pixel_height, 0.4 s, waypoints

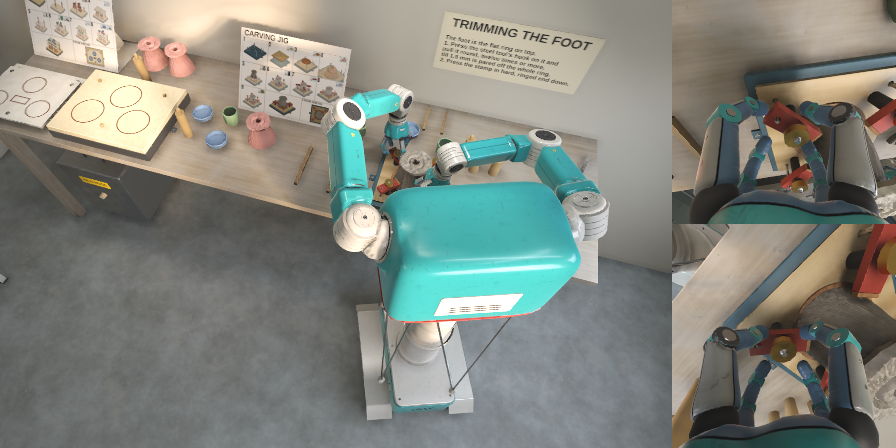R 305 1165 828, -10 98 15, 23 -13 97, 49, tips 0 -31 123, 31 0 123, 0 31 123, -31 0 123. L 207 1170 1013, 5 99 -12, 93 -1 37, 48, tips 0 31 123, 31 0 123, 0 -30 123, -38 0 124. Base. Camera 1256, 0 86 52, 100 0 0

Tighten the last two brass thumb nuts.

R428191091499501500499t500501500i500500500m500499500r500500500 L395149087503575490501t500500500i499500500m500499500r511500497 B500500500
